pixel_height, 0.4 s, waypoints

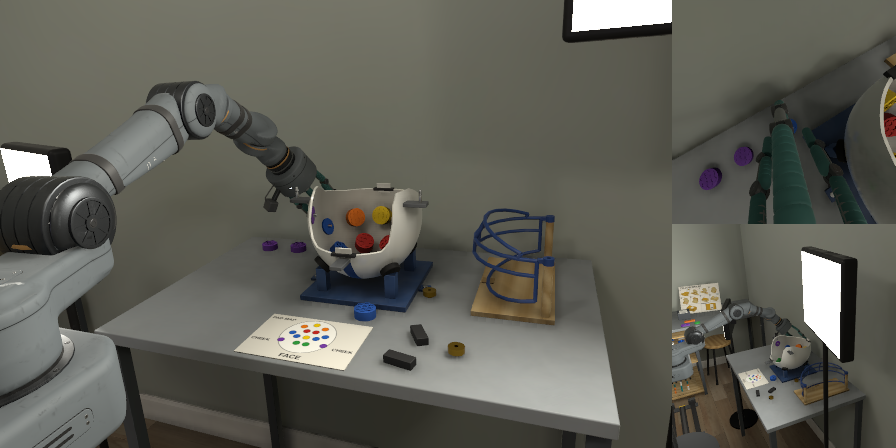R -34 328 1188, 47 74 48, 88 -38 -28, 61. Base. Camera 437, -2 29 96, 100 7 0

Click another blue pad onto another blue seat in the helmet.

R343240031508503501500
